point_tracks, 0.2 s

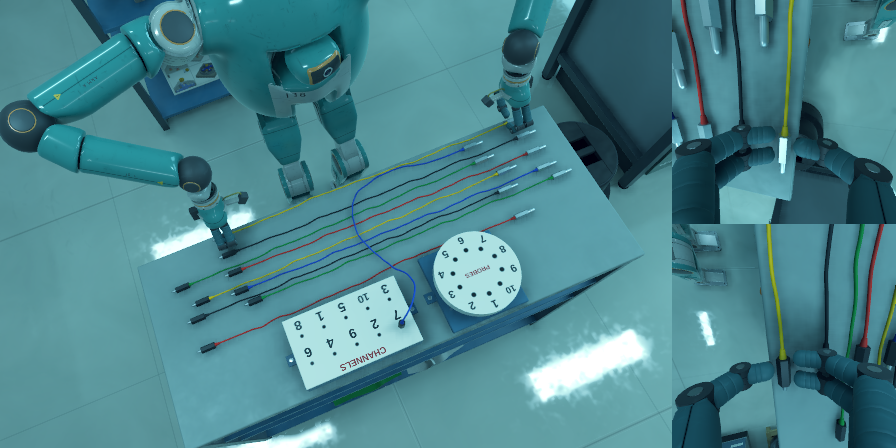R -260 26 1210, 10 54 84, 35 77 -53, 18, tips 0 -18 130, 12 17 130, -12 17 131. L 432 -255 1268, 19 49 85, -36 -77 53, 17, tips 0 18 130, 12 -16 130, -12 -16 130. Base. Camera 1121, -7 -37 -93
0: (210.0, 205.6, 1.109)
1: (223.6, 228.0, 1.220)
2: (227.3, 240.4, 1.200)
3: (0.000, -0.018, 0.130)
4: (0.012, 0.017, 0.130)
5: (-0.012, 0.017, 0.131)
10: (513.8, 85.9, 1.166)
11: (504.7, 115.8, 1.277)
12: (512.7, 125.7, 1.258)
13: (0.000, 0.018, 0.130)
14: (0.012, -0.016, 0.130)
15: (-0.012, -0.016, 0.130)
base: (0.000, 0.000, 0.000)

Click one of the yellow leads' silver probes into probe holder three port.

0: (211.2, 207.1, 1.116)
1: (224.6, 229.2, 1.227)
2: (228.3, 241.6, 1.207)
3: (0.000, -0.019, 0.130)
4: (0.012, 0.016, 0.131)
5: (-0.012, 0.016, 0.130)
10: (513.1, 87.9, 1.172)
11: (504.1, 117.7, 1.284)
12: (512.0, 127.5, 1.264)
13: (0.000, 0.017, 0.130)
